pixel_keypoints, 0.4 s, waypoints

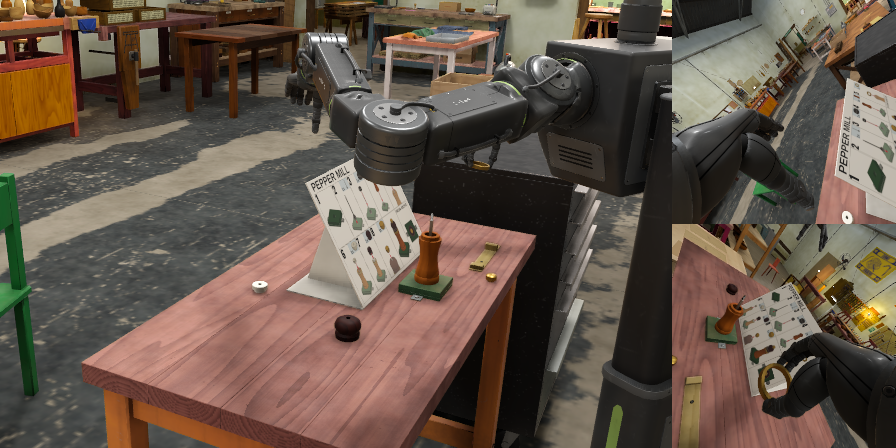R 341 -147 1772, -19 93 30, -91 -6 -40, 44, tips 12 7 104, 20 64 106, 5 64 105, -8 36 47, -18 35 43. L -49 -209 1406, -12 76 63, 22 64 -73, 81, tips 13 10 103, 18 -89 104, 3 -90 105, -11 -90 102, -24 -88 86. Base. Camera 690, 4 -94 -34

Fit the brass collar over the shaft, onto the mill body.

R620355419621434423603435422t502517499i499490499m500494498r500500500l500500500 L480249500 B500500500
